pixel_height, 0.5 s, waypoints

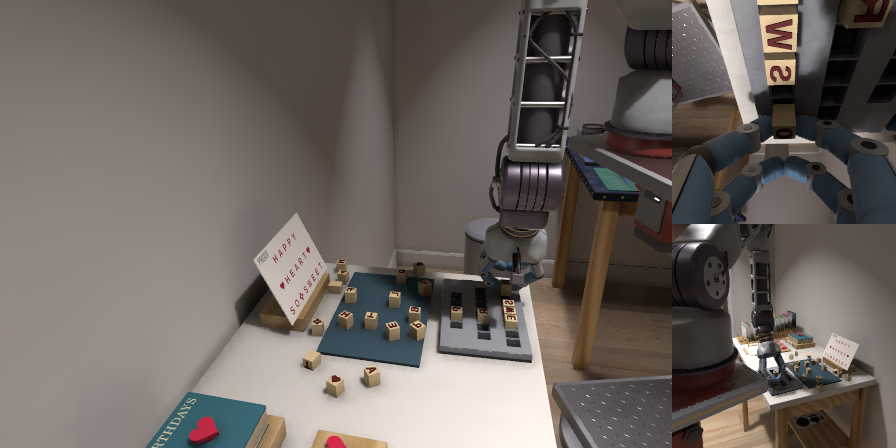R 282 440 741, 11 86 49, -97 -1 24, 13, tips 19 -14 147, 18 15 146, -18 6 143, -18 -7 143. Base. Camera 491, -2 40 92, 100 6 0

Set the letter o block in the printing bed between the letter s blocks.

R505279040500500500487t500509496i500487495m500497498r500503499 B500500500
